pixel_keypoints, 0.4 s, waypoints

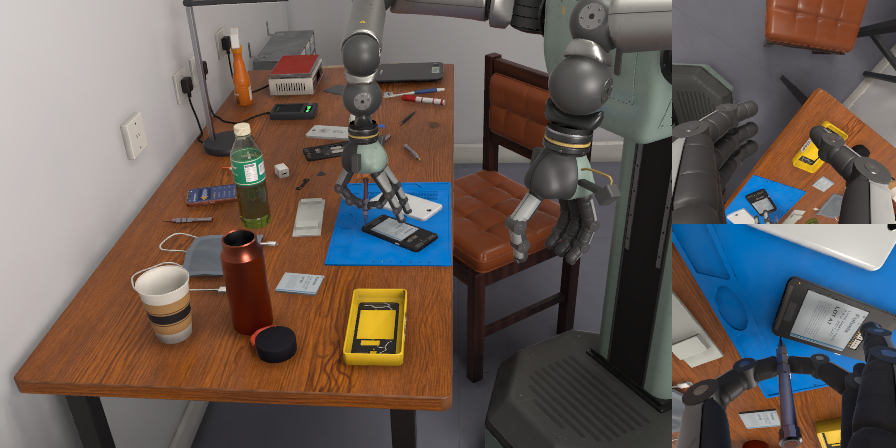R 61 -32 1482, 5 90 42, 94 11 -33, 5, tips 0 -13 129, 23 81 144, 0 10 131, -23 81 144. L 289 34 1012, -8 90 42, -91 10 -40, 52, tips 0 36 145, 23 -34 146, 0 -34 146, -23 -34 146. Base. Camera 770, -8 -87 -49

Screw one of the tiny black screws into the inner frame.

R529396495526474502529480497t500521484i500501500m500467467r500501500 L722415500682539499725530501t500500500i500500500m500500500r500500500 B500500500
